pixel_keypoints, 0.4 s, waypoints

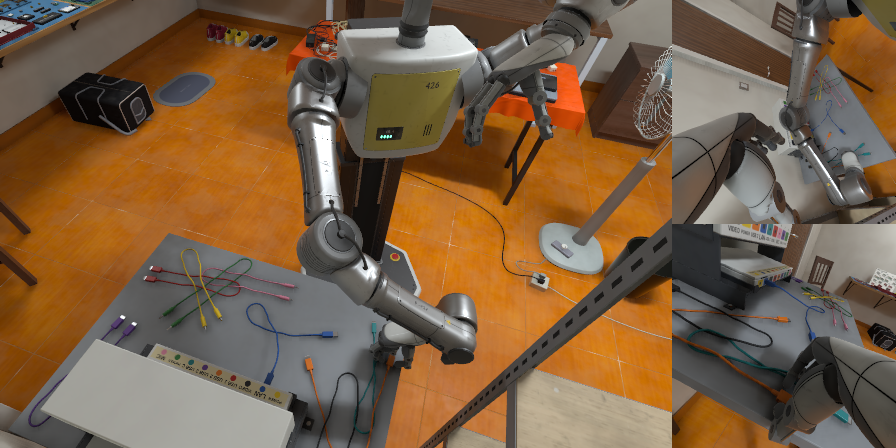R 134 347 924, -10 82 57, -96 -23 17, 11, tips 17 32 122, 18 71 123, 7 47 72, -11 46 64. L 284 -148 614, 7 94 34, 100 -8 2, 104, tips 9 10 133, 25 -112 135, 7 -113 135, -11 -113 131. Base. Camera 923, 4 -65 -76

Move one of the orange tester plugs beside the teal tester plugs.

R562655480555705482547700482t500509498i501492498m500500505r500498505 L676247500706361500633369500t500500500m500500500 B500500500
